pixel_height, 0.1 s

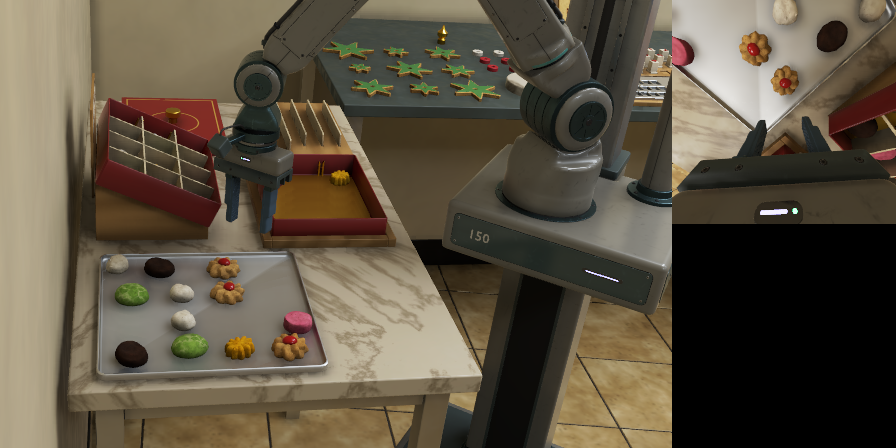R -65 694 1291, -2 100 -4, -89 0 46, 50. Base. Camera 755, 5 47 88, 100 -10 0

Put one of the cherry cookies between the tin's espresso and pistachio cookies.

R230230057503497498500 B500500500
